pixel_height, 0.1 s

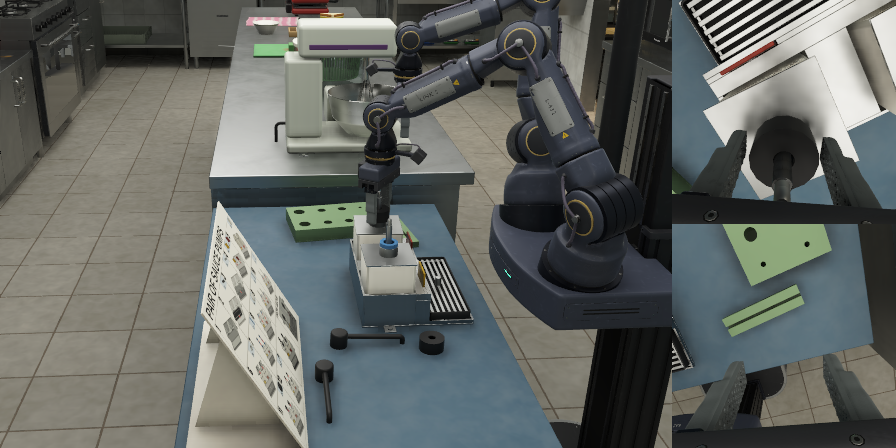R 178 550 1841, 0 100 0, 9 0 100, 61. L 102 656 1554, 1 100 0, -48 1 -88, 58. Base. Camera 820, 1 40 92, 100 -1 0

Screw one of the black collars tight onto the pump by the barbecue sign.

R404128270 L377212164500500500476 B500500500
